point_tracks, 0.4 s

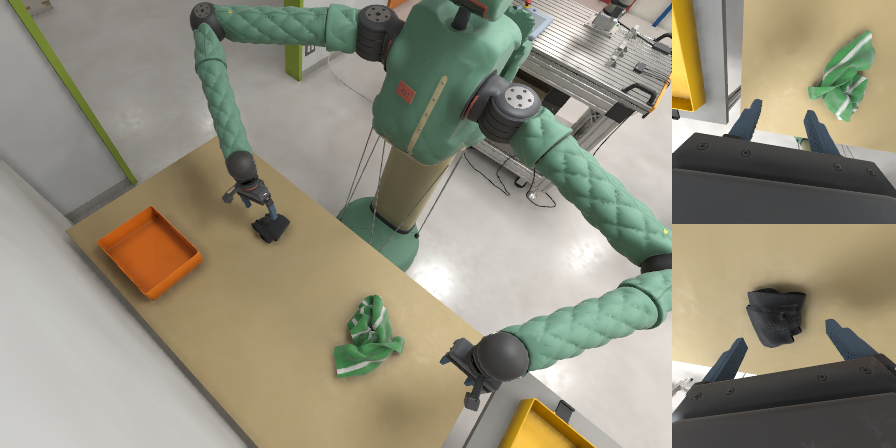R -262 -49 1199, 11 61 78, -84 -36 40, 110. L 290 351 825, -11 50 86, -74 -62 26, 60. Base. Camera 1924, 10 -50 -86
0: (249.3, 185.0, 1.106)
1: (274.2, 215.5, 1.173)
2: (246.2, 202.8, 1.226)
10: (479.3, 362.0, 0.721)
11: (442.2, 357.5, 0.835)
12: (469.9, 381.6, 0.814)
base: (0.000, 0.000, 0.000)

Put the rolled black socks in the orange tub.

0: (259.6, 190.2, 1.088)
1: (277.8, 220.0, 1.178)
2: (247.7, 201.6, 1.204)
10: (479.3, 361.8, 0.721)
11: (442.2, 357.4, 0.835)
12: (469.9, 381.5, 0.814)
base: (0.000, 0.000, -0.001)
